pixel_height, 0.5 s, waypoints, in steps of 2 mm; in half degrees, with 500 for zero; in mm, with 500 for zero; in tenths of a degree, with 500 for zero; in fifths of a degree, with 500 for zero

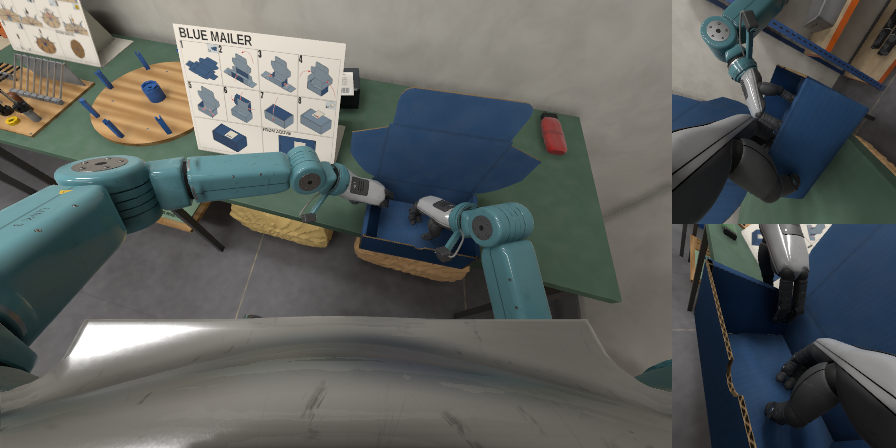R 211 551 271, 0 100 0, -38 0 92, 30, tips 15 24 124, 21 69 125, 4 69 125. L 90 522 330, 25 90 36, -96 18 21, 22, tips 14 -30 123, 21 -67 125, 4 -67 127. Base. Head 0 63. Camera 1369, 0 89 45, 100 0 0

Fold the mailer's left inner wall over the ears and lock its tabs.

R419230403497500498503t500499501i500503501m500500500 L372207413503500526522t501513501i500489500m500493498 B500500500 E500500
